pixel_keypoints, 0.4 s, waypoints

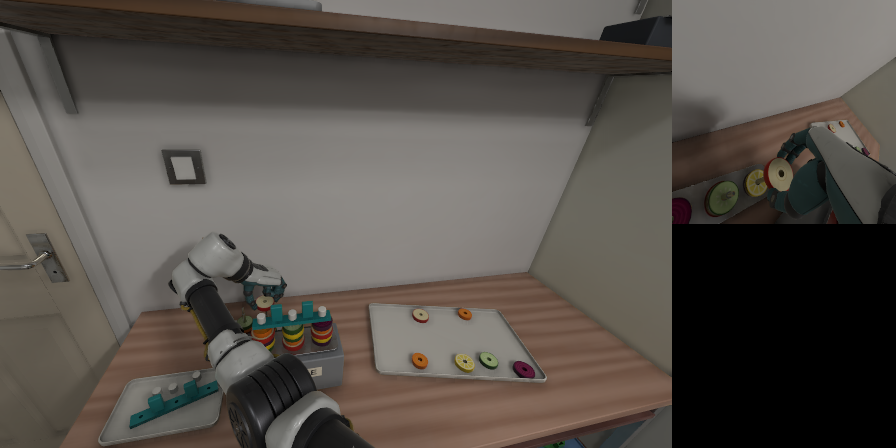R -188 202 701, -4 90 44, 74 -27 62, 41, tips 16 18 124, 24 74 125, 6 74 125, -11 42 56, -22 42 51. Base. Camera 622, 4 -89 -44

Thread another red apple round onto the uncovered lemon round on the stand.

R426560508421622514437610501t501512499i499495499m500494498r500500500l500500500 B500500500
